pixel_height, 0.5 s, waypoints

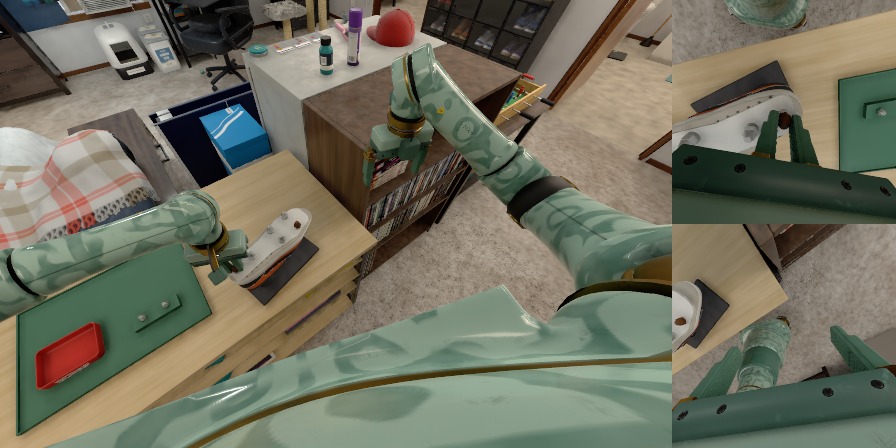R 128 398 408, 0 100 0, 95 0 31, 110. L -244 539 239, 0 100 0, -98 0 -21, 15. Base. Camera 712, 0 83 56, 100 0 0

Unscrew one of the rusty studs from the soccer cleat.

R391173314 L233266172500370500485
